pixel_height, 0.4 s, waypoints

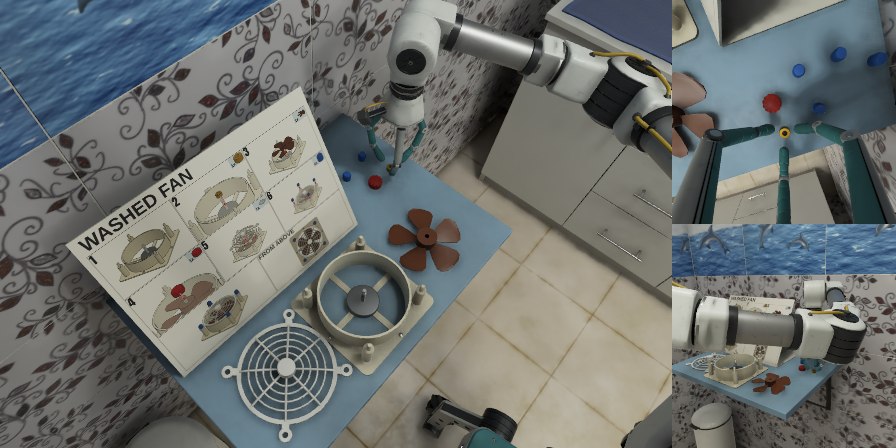R 133 803 639, 0 100 0, 5 0 100, 34, tips 0 -23 200, 20 12 199, -20 12 199. Base. Camera 829, 2 85 52, 100 -2 0

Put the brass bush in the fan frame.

R390167006500500500498t500500500i499500500m501500500 B500500500
